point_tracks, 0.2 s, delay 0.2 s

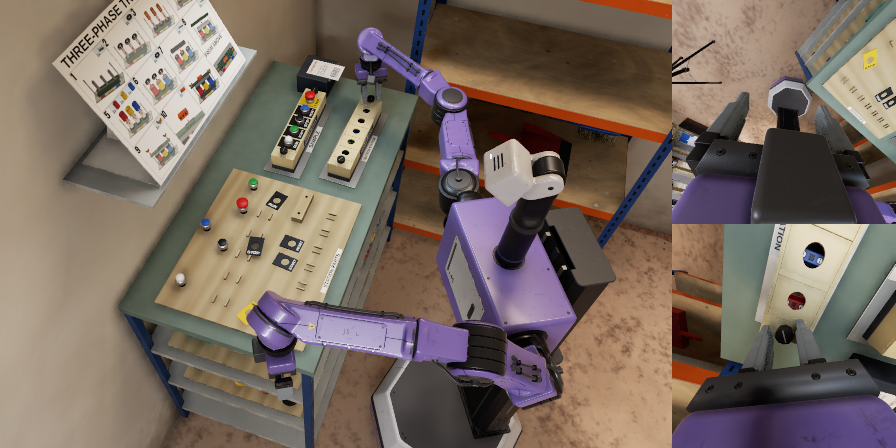R 115 -412 1925, 5 65 76, -99 15 -6, 33. L -104 277 1129, -3 59 81, -18 -80 58, 94. Base. Camera 1397, 3 -59 -81
0: (370.0, 65.3, 1.834)
1: (378.3, 95.6, 1.927)
2: (362.1, 97.8, 1.924)
10: (277.2, 340.6, 1.032)
11: (276.9, 340.4, 1.162)
12: (284.5, 396.3, 1.096)
base: (0.000, 0.000, 0.000)

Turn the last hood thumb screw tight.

0: (369.2, 67.9, 1.827)
1: (372.7, 90.8, 1.940)
2: (368.0, 102.1, 1.912)
